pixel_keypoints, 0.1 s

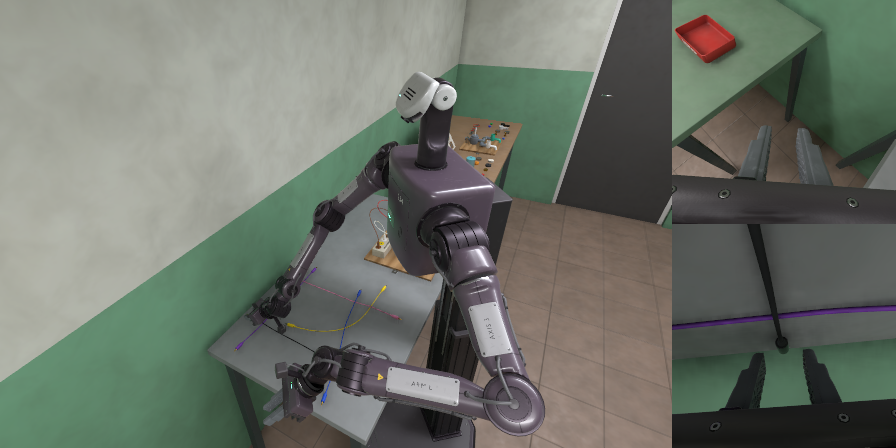R -327 347 1427, -62 29 73, -56 48 -67, 36. L -155 443 861, -69 67 29, -17 -53 83, 24. Base. Camera 1095, -4 -83 -56

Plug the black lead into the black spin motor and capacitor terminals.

R430629505420627504410641505 L467739500 B500500500
